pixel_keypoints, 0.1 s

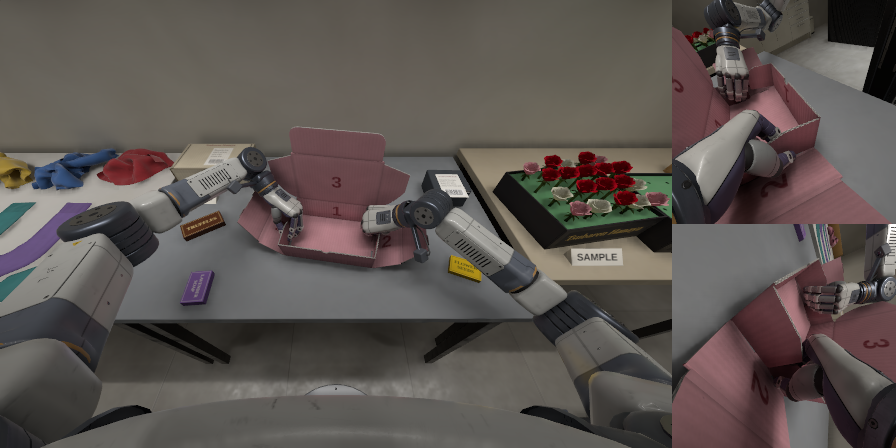R 112 24 693, 4 23 97, -100 -2 5, 0, tips 16 39 124, 21 52 126, 4 49 124, -12 47 121, -28 49 109. L -139 34 670, -4 87 49, -97 -15 19, 0, tips 20 -41 123, 21 -52 126, 5 -51 125, -13 -48 122, -28 -48 109. Base. Head 0 50. Camera 564, 0 -65 -76

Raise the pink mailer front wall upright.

R541503526541517520531517521t506540476i497476488m501492495r501496498l500500500 L450463512450518512456520513t497464480i497524487m500510495r503512492l501502499 E499500
